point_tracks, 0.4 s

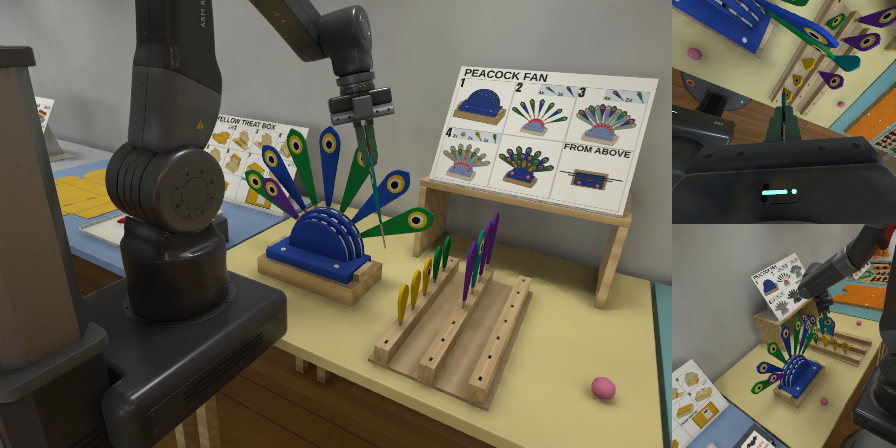R 62 -121 829, 19 95 26, 98 -20 2, 3. Base. Camera 557, 3 -92 -40
0: (356.9, 92.2, 0.797)
1: (362.5, 159.2, 0.829)
2: (374.3, 156.8, 0.829)
base: (0.000, 0.000, 0.000)

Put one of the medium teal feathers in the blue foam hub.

0: (307.8, 86.3, 0.860)
1: (320.8, 148.0, 0.882)
2: (329.9, 145.2, 0.887)
